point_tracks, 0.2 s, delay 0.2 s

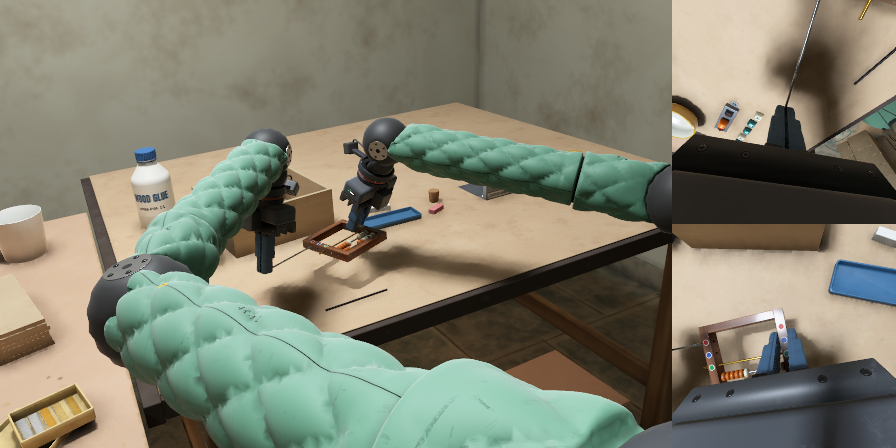R 40 -1 1277, -25 72 64, 67 -35 66, 12. L -131 77 1135, -5 96 28, 74 22 -64, 2. Camera 597, -8 -91 -41
0: (371.5, 177.4, 1.200)
1: (349.5, 225.1, 1.266)
2: (359.5, 219.7, 1.287)
10: (264.7, 201.5, 1.102)
11: (267.7, 266.5, 1.128)
12: (259.8, 263.4, 1.142)

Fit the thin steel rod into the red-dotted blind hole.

0: (371.6, 177.3, 1.200)
1: (351.4, 223.9, 1.270)
2: (357.7, 220.6, 1.283)
10: (266.1, 200.7, 1.104)
11: (268.9, 265.6, 1.130)
12: (261.5, 262.7, 1.143)
